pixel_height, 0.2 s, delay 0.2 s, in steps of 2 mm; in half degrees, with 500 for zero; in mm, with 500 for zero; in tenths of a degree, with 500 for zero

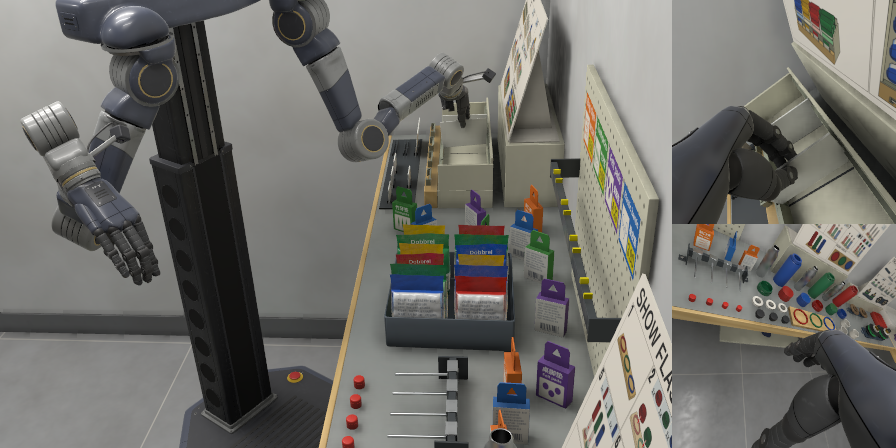R -383 600 1033, 0 100 -1, 75 0 -66, 96, tips 15 -12 123, 21 106 124, 4 106 125, -13 107 122, -28 104 102. L 278 765 1924, 11 99 11, -20 13 -97, 0, tips 15 -40 124, 24 -54 125, 7 -52 125, -10 -43 56, -22 -42 51. Base. Camera 1708, -4 48 88, 100 9 0

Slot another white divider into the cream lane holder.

R128259554t500500500 L464126465501500510500t500487495i499505498m498506497r500500500l501500500 B500500500
